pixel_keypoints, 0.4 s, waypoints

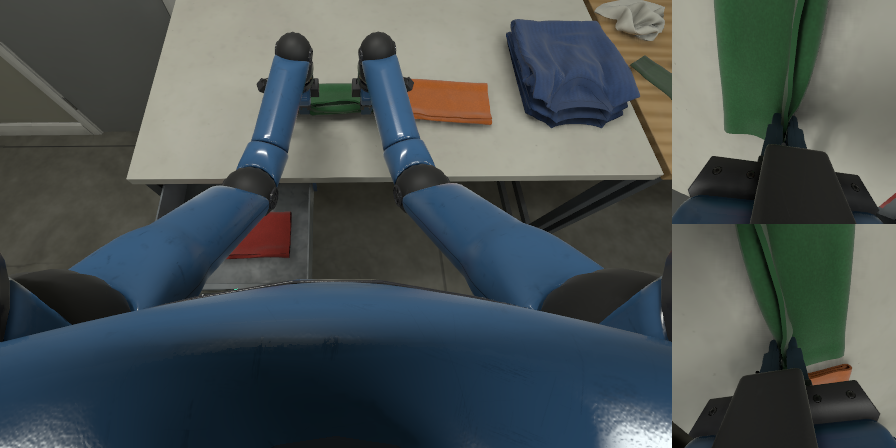R 86 -334 848, 0 12 99, -2 -99 12, 13. L -89 -331 844, -1 12 99, 1 99 -12, 10. Base. Head 0 69. Camera 1524, 0 -36 -93

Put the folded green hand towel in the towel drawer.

R542279308534309341535293330 L456279310463307342462294332 B500500500
